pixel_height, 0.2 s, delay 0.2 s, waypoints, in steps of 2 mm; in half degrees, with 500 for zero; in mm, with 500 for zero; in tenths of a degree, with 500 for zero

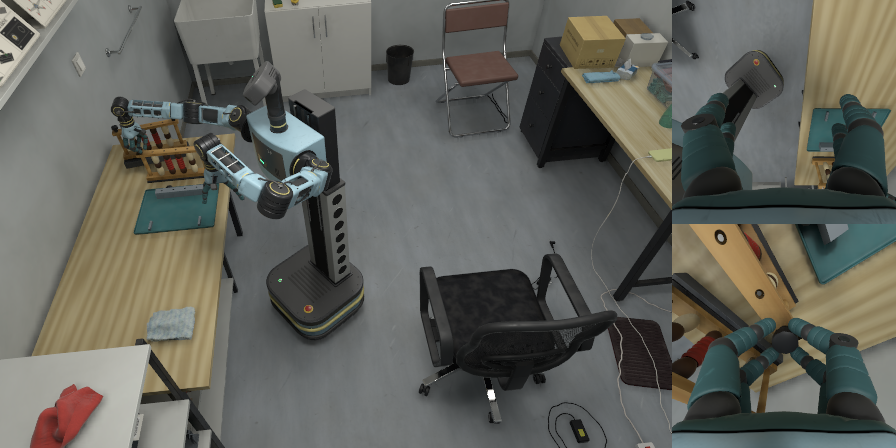R -976 1295 1707, 0 100 0, -44 0 -90, 12, tips 19 -16 131, 19 12 130, -19 15 130, -19 -14 130. L -464 1135 1203, 0 100 0, -100 0 -8, 112, tips 19 66 131, 19 -66 131, -19 -66 131, -19 66 131. Base. Camera 2262, -4 74 68, 100 5 0

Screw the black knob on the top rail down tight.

R138147484501435500525t500489500i500515501m500512501r500486501 L222194563501500500500 B500500500
